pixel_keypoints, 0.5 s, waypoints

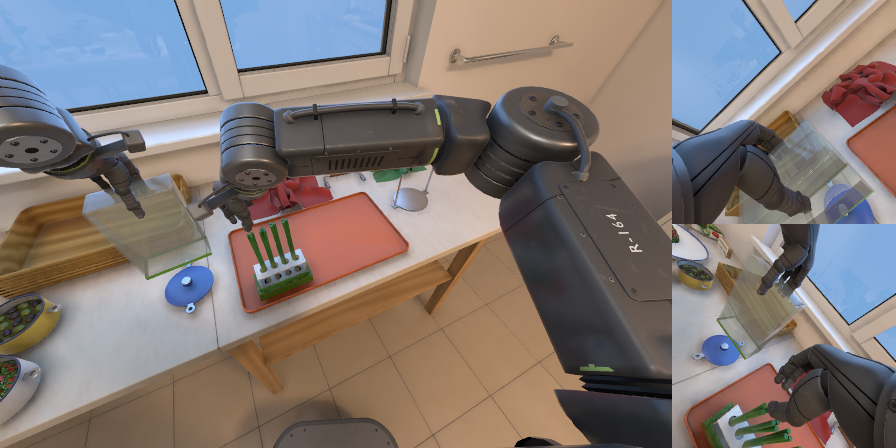R -166 -5 433, 0 68 73, -72 -51 48, 21, tips 12 22 104, 20 56 105, 6 56 106, -8 34 55, -18 32 50. L -336 -44 418, 0 68 73, 48 65 -60, 52, tips 13 -2 105, 18 -66 105, 4 -67 105, -10 -65 102, -23 -66 92. Base. Head -3 47. Camera 532, 0 -68 -73

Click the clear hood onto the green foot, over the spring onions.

R400408547424500542413485535t501501500m500500500r500500500l500500500 L250358499302475510303445489t499488501i500507499m500501499r500503499l500500500 B500500500
